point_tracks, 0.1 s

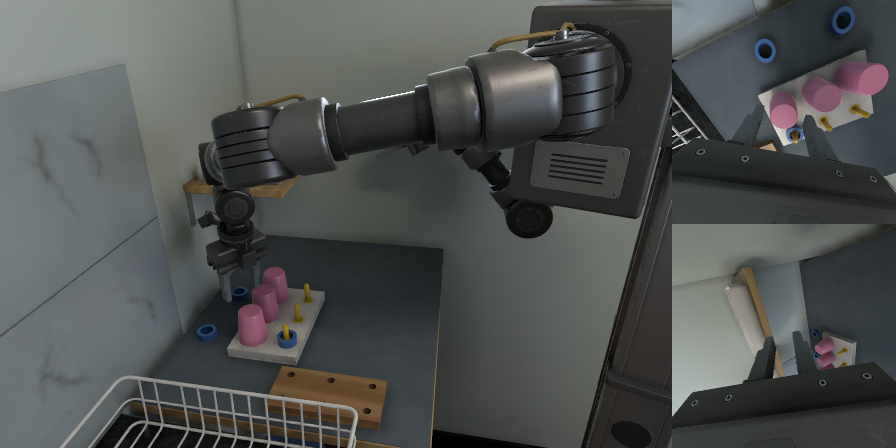R 101 -190 1203, -83 39 41, 51 81 27, 25. L -196 133 994, -3 86 52, 75 -32 58, 54. Base. Camera 1531, -3 -90 -44
0: (418.9, 124.1, 1.154)
1: (371.1, 139.0, 1.197)
2: (380.1, 154.5, 1.209)
10: (235.6, 238.7, 0.932)
11: (255.2, 280.6, 1.016)
12: (223.9, 294.9, 0.973)
base: (0.000, 0.000, 0.000)

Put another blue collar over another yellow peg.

10: (218.0, 237.2, 0.943)
11: (236.4, 277.6, 1.030)
12: (205.5, 292.1, 0.984)
